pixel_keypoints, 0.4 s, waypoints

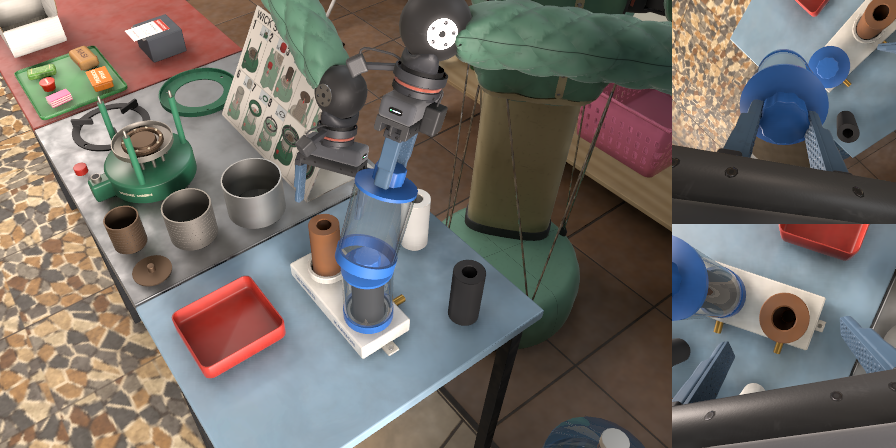R -13 -38 1161, -10 88 47, -91 -28 32, 109. L 77 -71 887, -22 83 51, 46 -37 81, 43. Base. Camera 1002, -5 -70 -72

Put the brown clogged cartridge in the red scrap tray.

R494441534510538537464516528 L577302500560414494545431505 B500500500
